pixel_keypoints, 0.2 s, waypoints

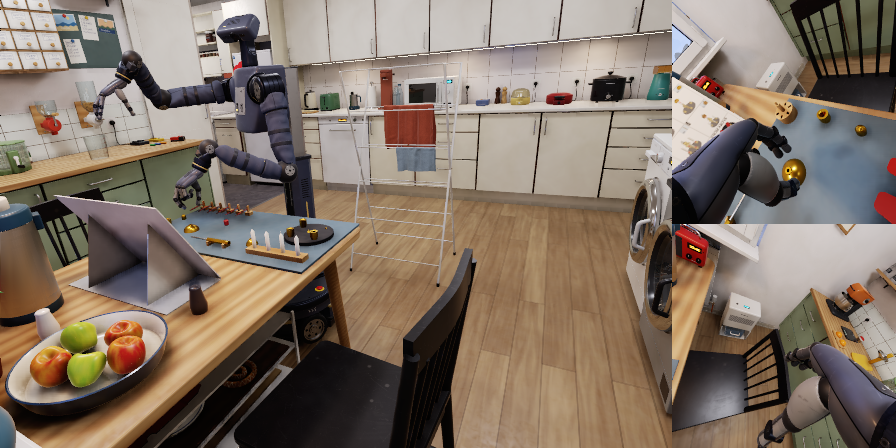R -865 -430 1539, 7 93 36, -84 25 -48, 96, tips 15 -12 123, 21 106 124, 4 106 125, -13 107 122, -28 104 102. L -556 -77 1494, 8 93 35, 85 -25 46, 36, tips 15 -21 125, 23 -72 126, 6 -72 125, -10 -41 66, -21 -39 60. Base. Camera 1270, -7 -93 -35

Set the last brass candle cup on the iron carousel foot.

R273288500 L336424511349467509337471511t500500500i500500500m500499500r500500499l500500500 B500500500
